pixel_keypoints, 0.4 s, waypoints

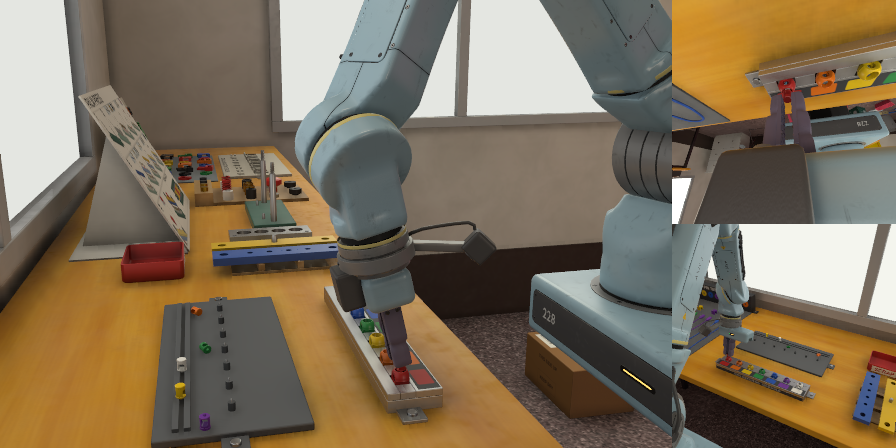R 59 119 628, 23 93 28, -20 -24 95, 8. Base. Camera 321, -1 -97 -24

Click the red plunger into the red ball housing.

R562509509568699509561686497 B500500500
